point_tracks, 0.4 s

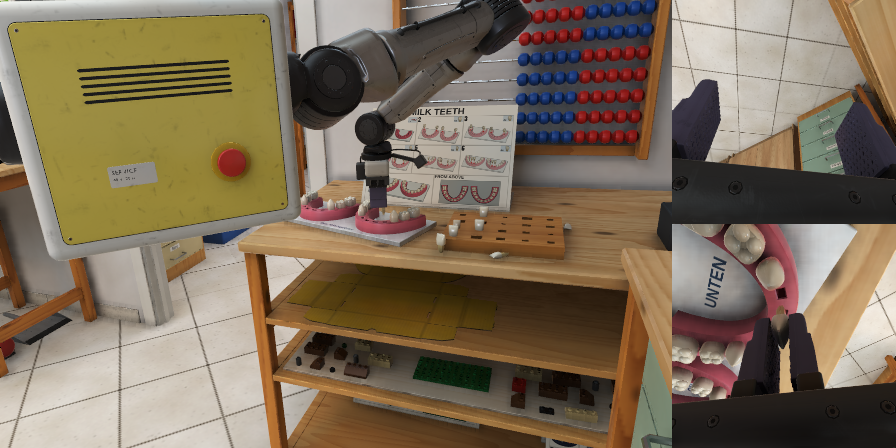R 100 -54 1139, 7 94 32, -7 33 -94, 12. L -399 -261 1016, 6 94 32, 93 -17 32, 94. Base. Camera 1196, -6 -94 -32
0: (375.3, 149.7, 1.100)
1: (377.4, 198.3, 1.154)
2: (377.6, 202.1, 1.124)
10: (134.6, 38.3, 0.977)
11: (174.0, 96.6, 1.034)
12: (116.8, 101.6, 0.998)
base: (0.000, 0.000, 0.000)

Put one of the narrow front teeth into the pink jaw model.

0: (375.5, 152.6, 1.102)
1: (377.9, 201.3, 1.153)
2: (378.1, 204.5, 1.128)
10: (134.6, 38.3, 0.977)
11: (174.0, 96.6, 1.035)
12: (116.8, 101.6, 0.998)
